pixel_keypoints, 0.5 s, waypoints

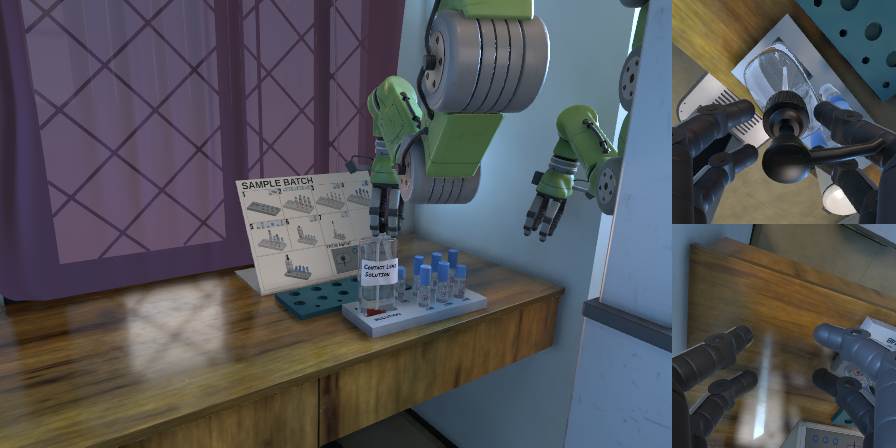R 490 16 1096, -17 92 36, -62 18 -77, 41, tips 19 -29 146, 18 29 147, -18 29 146, -18 -29 146. L 106 6 945, -1 97 25, 26 -24 93, 40, tips 19 28 146, 18 -28 146, -18 -27 146, -18 27 147. Base. Camera 1206, 1 -97 -25

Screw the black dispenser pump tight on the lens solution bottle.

R718438500704505498697512503t500500499i500499500m500500500r500500500 L549415519537496507557502529t500500500i500500500m500499500r500500500 B500500500
